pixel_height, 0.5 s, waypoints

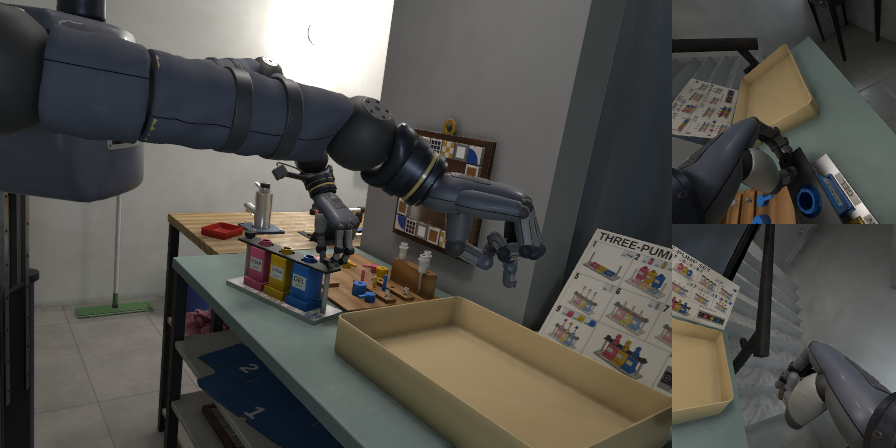R 205 161 552, 43 90 -1, 90 -43 -5, 0, tips 21 44 80, 18 47 124, 6 44 75, -10 40 66, -22 39 60. L 27 324 1088, 0 100 0, -71 0 70, 17, tips 16 -30 124, 23 -63 125, 6 -62 125, -10 -43 56, -22 -42 51. Base. Camera 456, 3 22 97, 99 -12 0

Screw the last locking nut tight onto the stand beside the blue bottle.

R508277296t500500500i500501501m500500500r500500500l500499500 L329258133500433501510t500504500i500495500m500494500r500501500l501500500 B500500500
